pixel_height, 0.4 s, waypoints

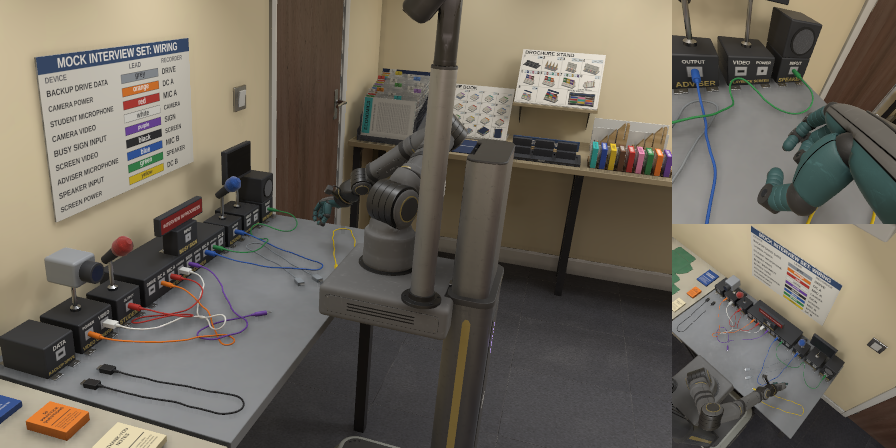R -33 712 1838, -44 88 -18, -35 2 94, 13, tips 14 21 90, 14 57 91, 5 36 63. Base. Camera 806, 1 36 93, 100 -4 0

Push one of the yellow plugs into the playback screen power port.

R334231082499440505500t500500500m500500500 B500500500
